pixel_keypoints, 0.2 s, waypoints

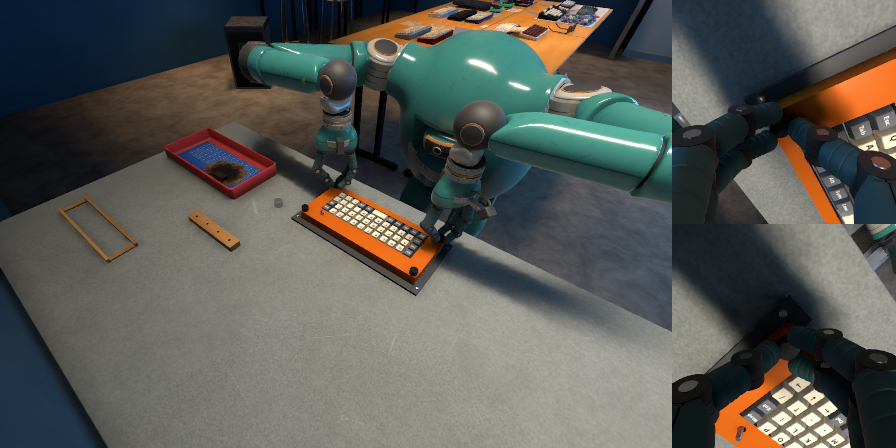R -2 -102 765, -2 72 70, 98 -11 15, 4, tips 0 -11 145, 12 11 146, -12 10 146. L 211 21 641, -1 72 70, -93 25 -27, 5, tips 0 12 145, 12 -9 146, -12 -12 146. Base. Camera 501, 1 -72 -69

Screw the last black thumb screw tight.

R500366503496432510501436495t500508496i500493497m500493497 L620441505598510515608515494t500491497i500506498m500507497 B500500500
